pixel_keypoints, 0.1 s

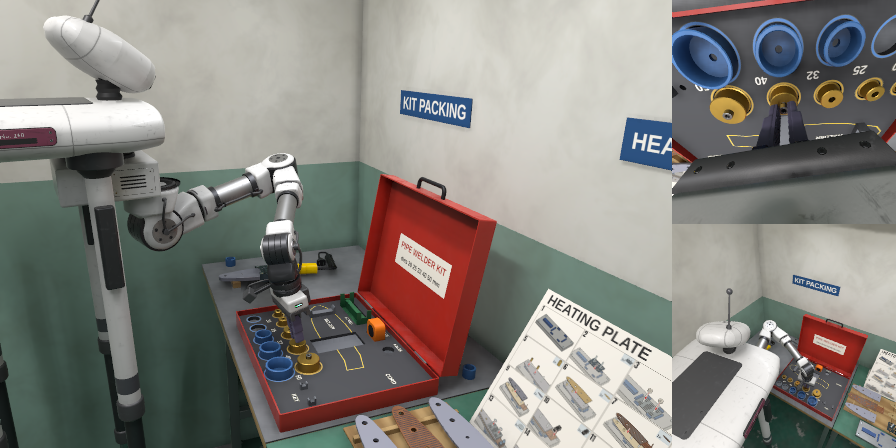R -91 257 1207, 15 91 38, -48 -27 84, 12. Base. Camera 676, 1 -95 -30

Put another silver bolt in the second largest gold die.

R451601501462670505459664497 B500500500
